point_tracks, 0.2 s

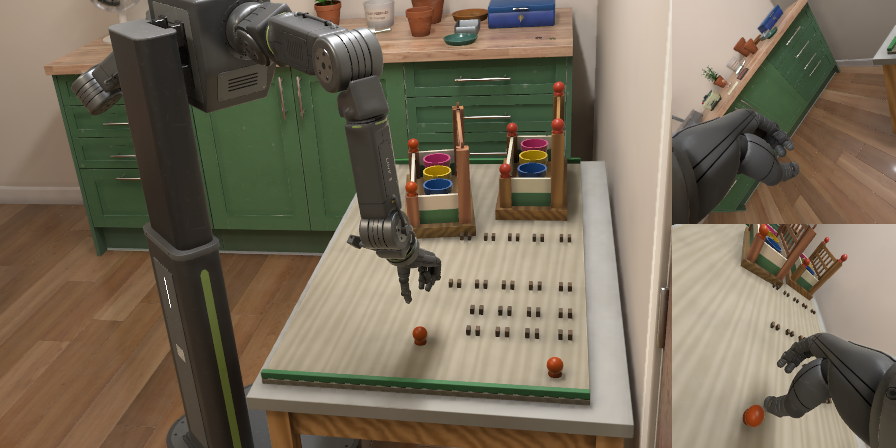R 153 127 1583, 10 90 43, 64 -39 66, 40, tips 13 13 104, 20 65 106, 5 66 105, -8 34 55, -18 33 50. L -336 -357 2387, 8 89 44, -53 42 -74, 16, tips 12 -25 105, 20 -53 106, 5 -54 105, -8 -34 56, -18 -33 50. Base. Camera 910, -10 -90 -43
0: (412.2, 233.5, 1.531)
1: (406.5, 297.1, 1.563)
2: (424.8, 283.1, 1.603)
3: (0.013, 0.013, 0.104)
4: (0.020, 0.065, 0.106)
5: (0.005, 0.066, 0.105)
6: (-0.008, 0.034, 0.055)
7: (-0.018, 0.033, 0.050)
10: (210.9, 56.7, 2.333)
11: (213.1, 99.9, 2.373)
12: (221.0, 96.1, 2.400)
13: (0.012, -0.025, 0.105)
14: (0.020, -0.053, 0.106)
15: (0.005, -0.054, 0.105)
16: (-0.008, -0.034, 0.056)
17: (-0.018, -0.033, 0.050)
base: (0.000, 0.000, 0.000)

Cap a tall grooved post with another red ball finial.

0: (413.5, 256.4, 1.518)
1: (407.5, 319.9, 1.551)
2: (427.4, 305.6, 1.589)
10: (211.0, 56.7, 2.333)
11: (213.1, 99.9, 2.373)
12: (221.0, 96.1, 2.400)
15: (0.004, -0.054, 0.105)
16: (-0.008, -0.034, 0.055)
